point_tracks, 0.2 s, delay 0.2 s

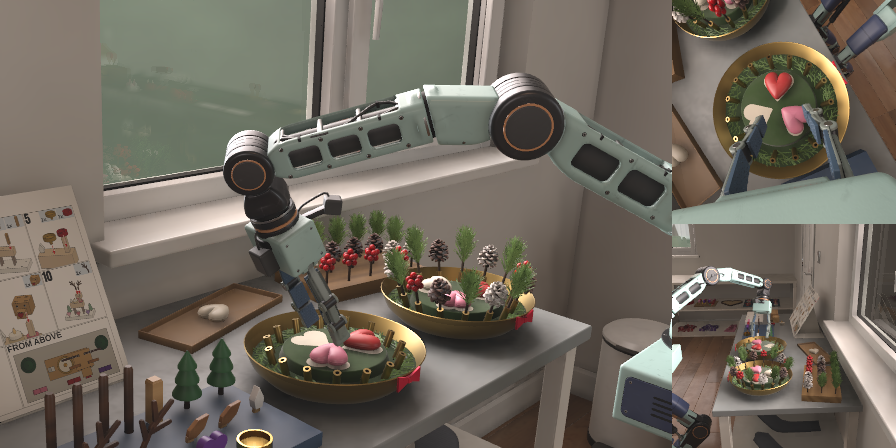R -20 143 1270, 33 79 52, 59 25 -77, 65. Base. Camera 596, 6 -96 -28
0: (292.4, 257.1, 1.208)
1: (304.8, 310.9, 1.302)
2: (338.5, 330.7, 1.237)
base: (0.000, 0.000, 0.000)

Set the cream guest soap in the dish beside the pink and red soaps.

0: (286.6, 246.1, 1.237)
1: (274.3, 298.2, 1.331)
2: (325.6, 308.3, 1.302)
